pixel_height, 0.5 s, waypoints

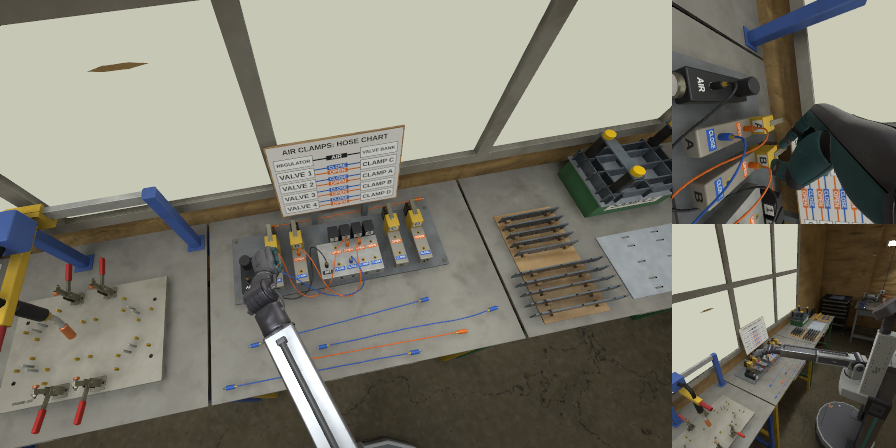R -210 985 389, 40 82 41, -66 -5 75, 4, tips 15 31 121, 16 65 122, 6 36 84, -8 31 77, -18 31 68. Base. Camera 1165, -2 88 47, 100 2 0

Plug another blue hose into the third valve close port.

R307264206502512494501t500499500i500500500m500500502r500501501l500501503 B500500500
